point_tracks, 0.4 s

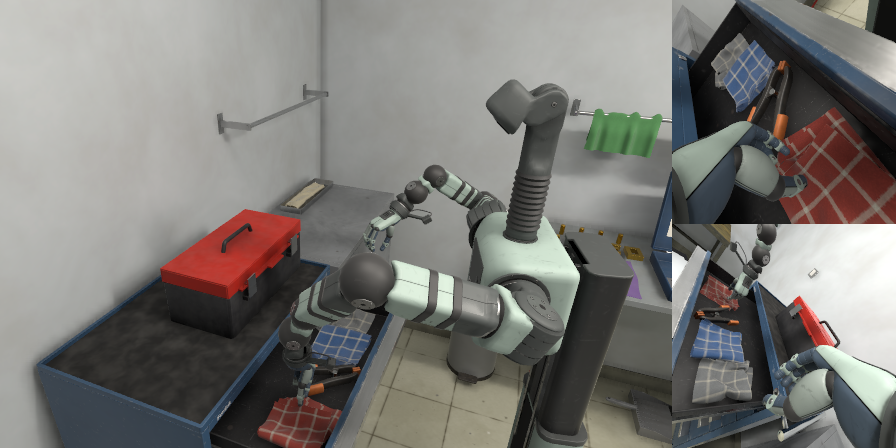R 124 71 1363, -20 92 35, -88 -1 -48, 22, tips 13 22 104, 18 57 105, 3 56 105, -11 57 103. L -76 403 1064, -10 99 5, -17 3 -98, 20, tips 12 -17 105, 13 -62 105, 5 -36 62, -9 -34 55. Base. Camera 1734, 2 -90 -44
0: (386.0, 209.4, 1.321)
1: (382.2, 246.5, 1.373)
2: (370.5, 246.7, 1.353)
3: (0.013, 0.022, 0.104)
4: (0.018, 0.057, 0.105)
5: (0.003, 0.056, 0.105)
6: (-0.011, 0.057, 0.103)
10: (307.7, 345.3, 1.058)
11: (300.4, 399.2, 1.044)
12: (304.5, 392.4, 1.083)
13: (0.012, -0.017, 0.105)
14: (0.013, -0.062, 0.105)
15: (0.005, -0.036, 0.062)
16: (-0.009, -0.034, 0.055)
base: (0.000, 0.000, 0.000)

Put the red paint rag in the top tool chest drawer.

6: (-0.011, 0.056, 0.103)
10: (309.5, 346.5, 1.060)
11: (299.0, 400.1, 1.043)
12: (304.9, 394.3, 1.081)
